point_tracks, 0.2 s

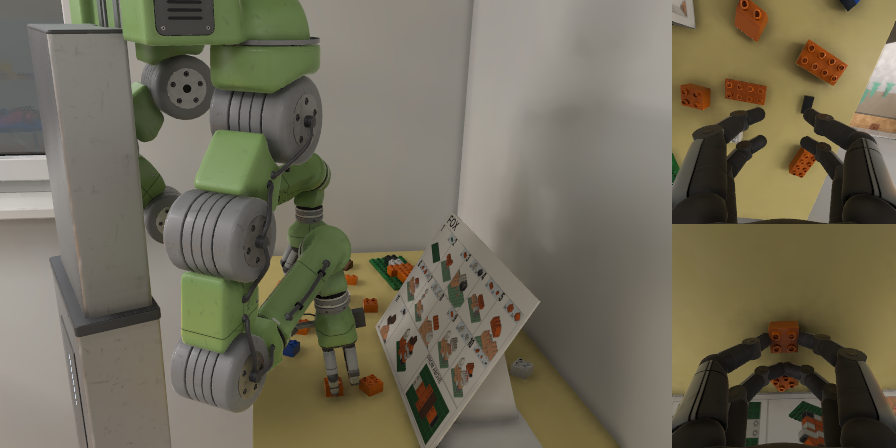R 13 280 1119, 13 93 35, -12 -33 94, 25, tips 18 -20 146, 18 21 146, -18 5 141, -18 -5 141. L -60 130 1392, -1 94 33, -96 7 -26, 42, tips 19 29 147, 18 -29 147, -18 -29 147, -18 28 146. Base. Camera 654, 1 -94 -33
0: (333.5, 320.3, 1.078)
1: (343.7, 386.1, 1.098)
2: (340.5, 372.0, 1.140)
3: (0.018, -0.020, 0.146)
4: (0.018, 0.021, 0.146)
5: (-0.018, 0.005, 0.141)
6: (-0.018, -0.005, 0.141)
10: (308.3, 230.8, 1.353)
11: (294.6, 282.8, 1.384)
12: (321.7, 280.0, 1.400)
13: (0.019, 0.029, 0.147)
14: (0.018, -0.029, 0.147)
15: (-0.018, -0.029, 0.147)
16: (-0.018, 0.028, 0.146)
base: (0.000, 0.000, 0.000)

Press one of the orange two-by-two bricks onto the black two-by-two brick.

0: (334.0, 315.6, 1.076)
1: (343.8, 379.2, 1.103)
2: (341.6, 369.9, 1.131)
3: (0.018, 0.011, 0.130)
4: (0.018, -0.022, 0.121)
5: (-0.018, -0.020, 0.125)
6: (-0.018, 0.020, 0.125)
10: (308.3, 230.8, 1.353)
11: (294.7, 282.8, 1.384)
12: (321.7, 280.0, 1.400)
